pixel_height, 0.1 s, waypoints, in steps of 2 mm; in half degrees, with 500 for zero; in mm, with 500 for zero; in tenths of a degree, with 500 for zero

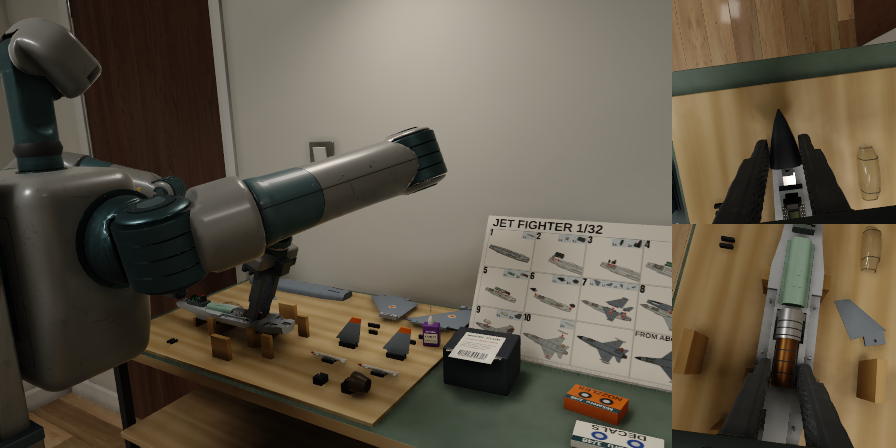R -205 436 1170, -31 93 21, 57 0 82, 30. L -441 425 1333, -5 100 3, 56 0 83, 32. Base. Camera 1315, -1 20 98, 100 6 0

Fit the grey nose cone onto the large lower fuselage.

R258311439500500499500 L176292441500501499497 B500500500
